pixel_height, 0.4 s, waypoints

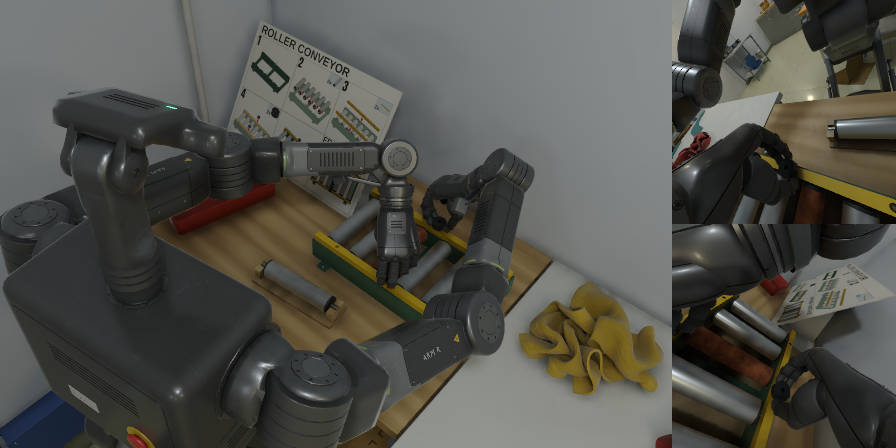R 224 943 888, 0 100 0, -69 0 72, 20, tips 15 30 124, 24 66 125, 6 65 125, -10 41 57, -22 41 52. L 104 943 757, 0 100 -1, -3 1 100, 25, tips 15 -26 125, 24 -66 126, 6 -66 126, -10 -40 66, -21 -39 60. Base. Camera 1026, 1 73 68, 100 -1 0

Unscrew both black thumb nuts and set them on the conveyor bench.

R439222083500521500504t500497500i499502500m498503500r501499501l501499500 L383271083501479500481t502479493i498511496m500507496r500500497l501500497 B500500500
